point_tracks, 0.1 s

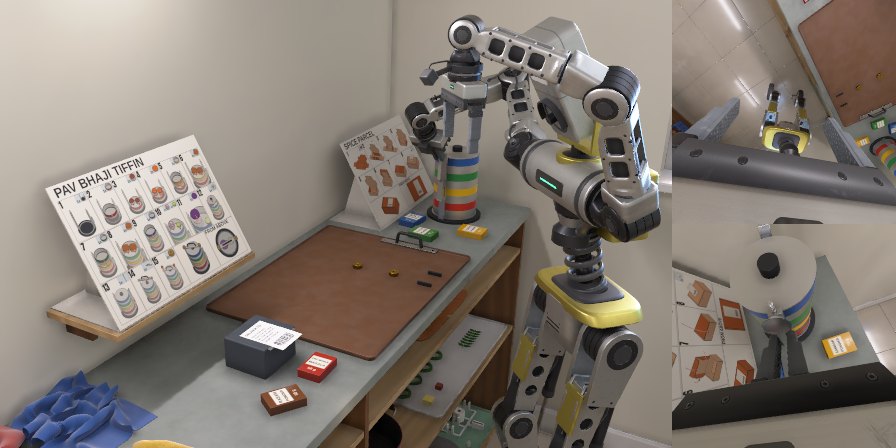R 317 -209 2311, 40 49 77, 79 24 -56, 10. L 249 -170 1505, 0 92 38, -26 -37 89, 110. Base. Camera 928, 0 -92 -38
0: (426.1, 132.5, 2.218)
1: (434.0, 154.3, 2.320)
2: (442.4, 156.1, 2.303)
10: (463.0, 78.1, 1.459)
11: (446.5, 129.5, 1.563)
12: (472.8, 147.0, 1.447)
base: (0.000, 0.000, 0.000)

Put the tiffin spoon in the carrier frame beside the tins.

0: (424.9, 132.3, 2.226)
1: (435.8, 152.4, 2.326)
2: (441.4, 153.6, 2.314)
10: (463.0, 78.2, 1.459)
11: (446.5, 129.5, 1.563)
12: (472.8, 147.1, 1.447)
